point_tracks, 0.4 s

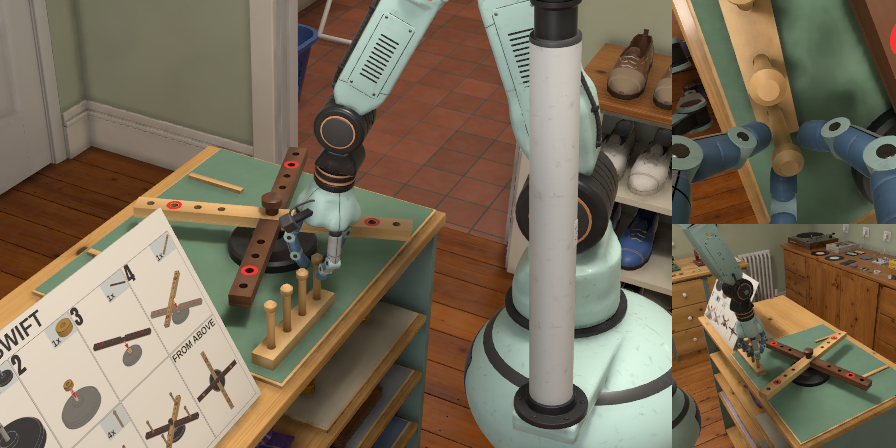R -27 59 1610, -16 80 58, -32 -59 74, 21, tips 0 -18 147, 16 9 147, -17 9 147. Base. Camera 1863, 2 -84 -54
0: (329.6, 197.4, 1.541)
1: (321.6, 271.0, 1.595)
2: (313.2, 254.0, 1.625)
3: (0.000, -0.018, 0.147)
4: (0.016, 0.009, 0.147)
5: (-0.017, 0.009, 0.147)
base: (0.000, 0.000, 0.000)

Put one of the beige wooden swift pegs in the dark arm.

0: (329.6, 197.4, 1.541)
1: (319.4, 266.5, 1.603)
2: (315.3, 258.3, 1.618)
3: (0.000, -0.009, 0.147)
4: (0.009, 0.006, 0.147)
5: (-0.009, 0.006, 0.147)
